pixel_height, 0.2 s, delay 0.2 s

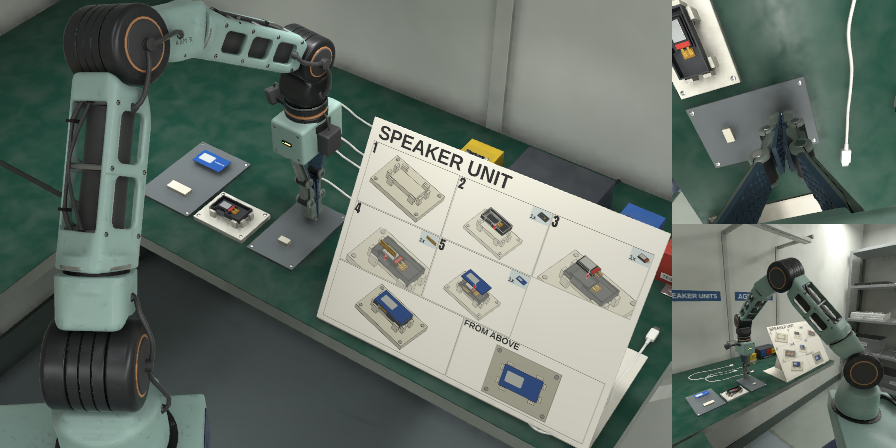R -62 1148 1301, 0 100 0, 60 0 80, 0. Base. Camera 1179, -1 67 74, 100 2 0

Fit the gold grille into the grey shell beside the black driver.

R308199043500500500501 B500500500
